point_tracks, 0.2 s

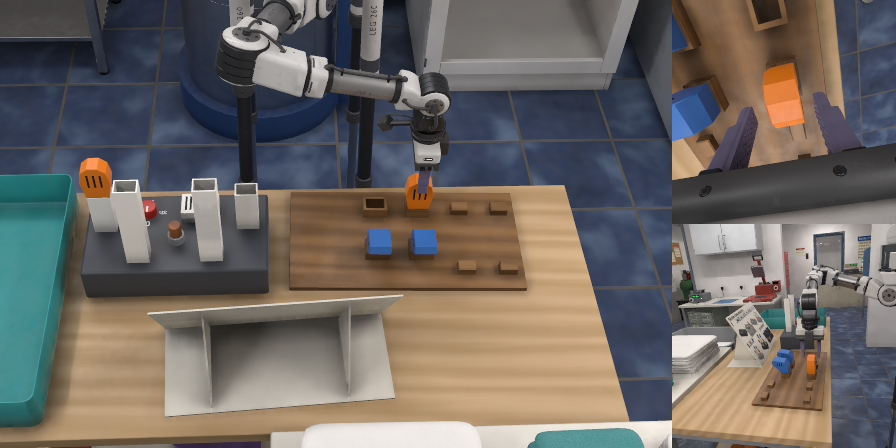R 175 -97 1963, -2 66 75, -1 -76 66, 54. Base. Camera 1541, 3 -65 -76
0: (425.9, 133.4, 1.873)
1: (421.6, 188.9, 1.939)
2: (419.0, 162.9, 1.988)
base: (0.000, 0.000, 0.000)

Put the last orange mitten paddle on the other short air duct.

0: (424.9, 141.5, 1.891)
1: (420.6, 196.3, 1.957)
2: (418.1, 170.3, 2.006)
